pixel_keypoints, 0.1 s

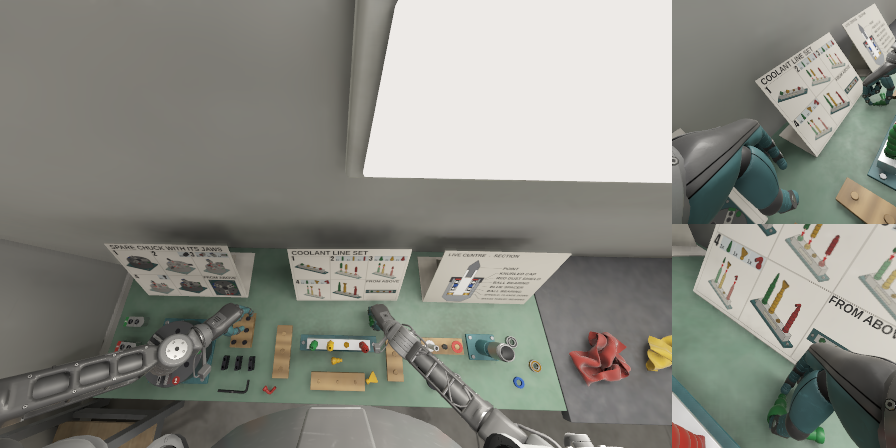R 142 383 901, -17 54 83, -21 -84 50, 19, tips 14 23 124, 15 69 125, 7 45 63, -11 43 56. L -293 316 728, 18 45 87, -47 82 -33, 18, tips 15 -23 124, 15 -70 126, 6 -43 74, -10 -41 66. Base. Head 0 69. Camera 1817, 0 -36 -93

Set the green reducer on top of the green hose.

R544631500535650497533631503t500495500i500505500m500500500r500500500 L387638500405654498414633502t500500500i500500500m500500501r500500500 B500500500 E499500
